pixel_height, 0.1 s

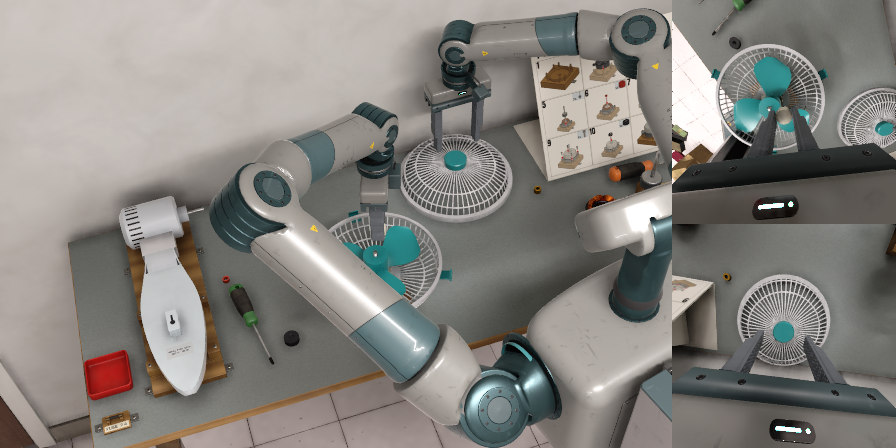R 151 1371 1386, 1 100 -1, -96 0 -30, 75. L -24 1291 1085, -1 100 1, 8 -1 100, 29. Base. Camera 1502, -6 76 65, 100 8 0

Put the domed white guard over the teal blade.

R454148096501500501500 L373236213499470500471 B500500500
